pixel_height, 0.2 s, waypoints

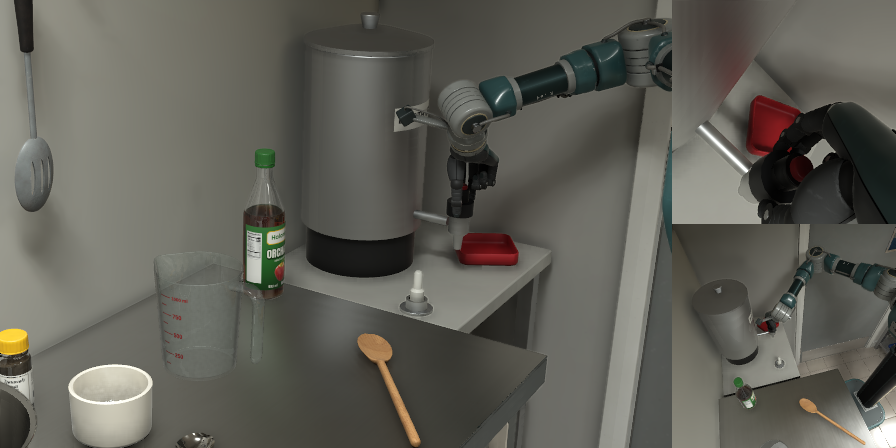R 238 631 1834, 0 100 0, 31 0 95, 41, tips 16 20 124, 24 76 125, 6 75 125, -10 40 64, -21 39 58. Base. Camera 776, 1 35 94, 100 -3 0

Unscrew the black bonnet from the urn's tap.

R460203146501403501485t501517497i499490498m500491498r500500497l501501497 B500499500
